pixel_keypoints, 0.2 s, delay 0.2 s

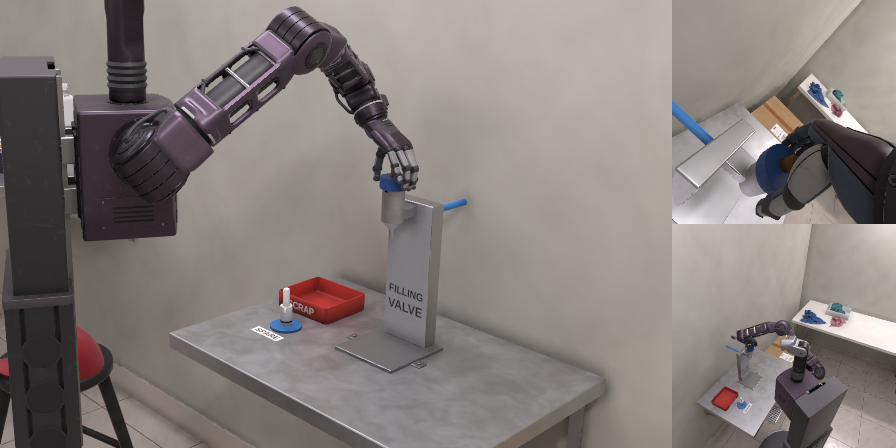R 110 -83 1709, -4 96 29, 75 22 -63, 69, tips 12 -2 104, 18 79 106, 3 80 105, -10 80 102, -23 81 90. Base. Camera 775, 3 -96 -29

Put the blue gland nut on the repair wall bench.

R560338500541426499574438501t500503500i500497500m500497500r500497500l500498501 B500500500
